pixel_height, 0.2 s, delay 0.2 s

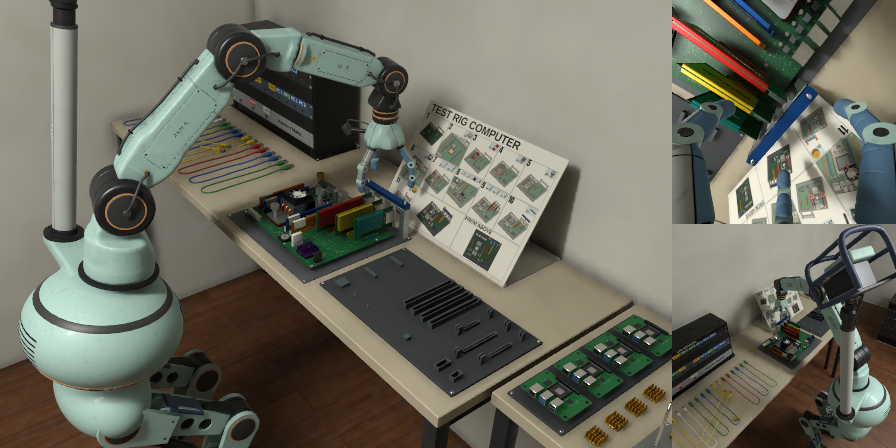R 115 768 1466, 0 100 0, 73 0 68, 121, tips 0 -68 146, 60 35 147, -60 35 147. Base. Camera 891, 0 52 85, 100 0 0

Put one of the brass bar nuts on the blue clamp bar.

R349167123500453500471t500509500i483491499m517490499 B500500500
